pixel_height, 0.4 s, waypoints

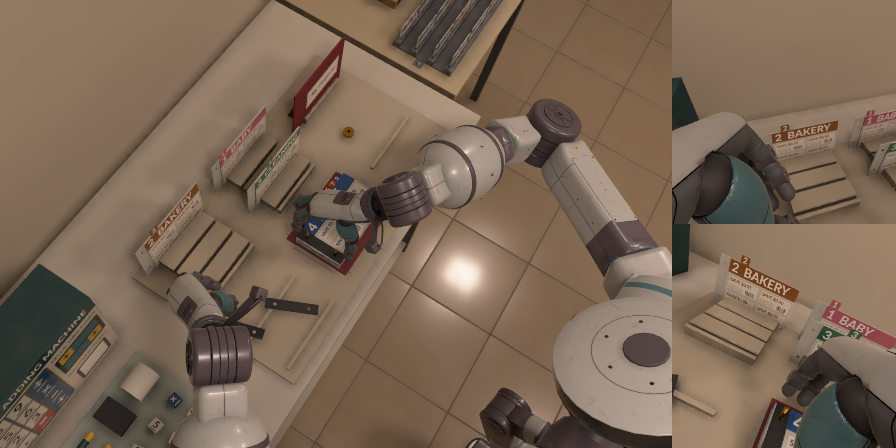R 90 1311 562, -8 99 -15, -85 1 53, 98, tips 21 -2 153, 30 117 155, 5 117 154. L -102 1178 388, 31 89 35, 85 -9 -52, 16, tips 21 -40 153, 30 -76 154, 6 -76 154. Base. Camera 1386, 8 91 41, 100 -9 0

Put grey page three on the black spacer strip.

R320238076515500490501t500499500i500501500m500501500 L219295208500500500501t500500500i500500500 B500500500
